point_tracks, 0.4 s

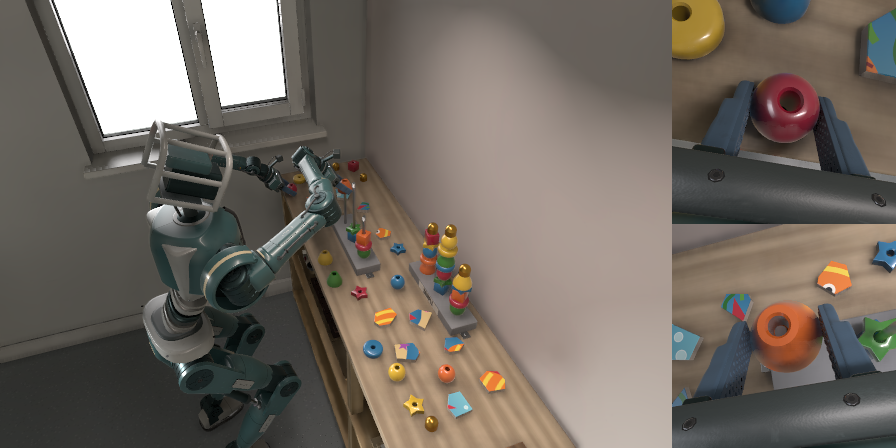R 33 -135 1698, 68 41 61, 31 60 -74, 52. L -188 -145 2012, 68 41 61, 30 60 -74, 46. Base. Camera 1166, -3 -78 -63
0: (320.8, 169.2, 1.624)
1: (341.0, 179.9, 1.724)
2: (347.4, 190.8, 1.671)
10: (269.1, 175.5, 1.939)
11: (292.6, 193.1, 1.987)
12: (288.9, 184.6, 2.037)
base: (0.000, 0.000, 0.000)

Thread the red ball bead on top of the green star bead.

0: (321.7, 185.6, 1.667)
1: (341.8, 195.8, 1.763)
2: (347.3, 205.4, 1.717)
10: (269.0, 175.7, 1.940)
11: (292.2, 192.6, 1.992)
12: (289.1, 185.4, 2.034)
